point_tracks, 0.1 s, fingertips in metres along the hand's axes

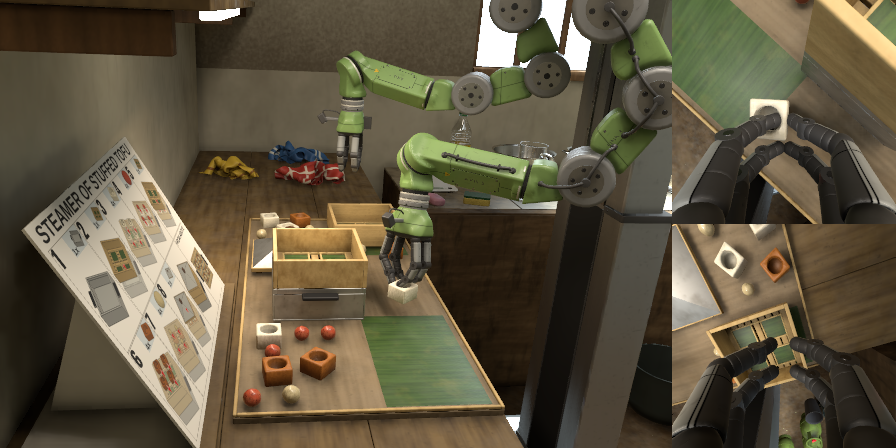R 35 -158 1619, -4 94 34, 19 -33 93, 12, tips 18 -14 147, 18 14 146, -18 14 147, -18 -14 147. L 134 114 1218, -14 99 10, -73 -17 66, 3, tips 18 9 147, 18 -10 147, -18 -6 146, -18 7 146. Base. Camera 1369, 4 -94 -34
0: (350.5, 120.1, 1.578)
1: (347.1, 166.0, 1.604)
2: (349.1, 163.1, 1.634)
3 thumb: (0.018, -0.014, 0.147)
4 index: (0.018, 0.014, 0.146)
5 middle: (-0.018, 0.014, 0.147)
6 ring: (-0.018, -0.014, 0.147)
10: (409.8, 220.9, 1.207)
11: (396.4, 278.0, 1.226)
12: (405.4, 280.6, 1.211)
13 thumb: (0.018, 0.009, 0.147)
14 index: (0.018, -0.010, 0.147)
15 middle: (-0.018, -0.006, 0.146)
16 ring: (-0.018, 0.007, 0.146)
base: (0.000, 0.000, 0.000)

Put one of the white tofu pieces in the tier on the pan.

0: (350.4, 120.2, 1.578)
1: (347.0, 166.1, 1.604)
2: (349.1, 163.1, 1.635)
4 index: (0.018, 0.015, 0.147)
5 middle: (-0.018, 0.015, 0.147)
6 ring: (-0.018, -0.015, 0.147)
10: (405.6, 198.6, 1.192)
11: (392.1, 256.8, 1.209)
12: (399.8, 258.9, 1.196)
13 thumb: (0.018, 0.007, 0.145)
14 index: (0.018, -0.004, 0.145)
15 middle: (-0.018, -0.004, 0.145)
16 ring: (-0.018, 0.005, 0.145)
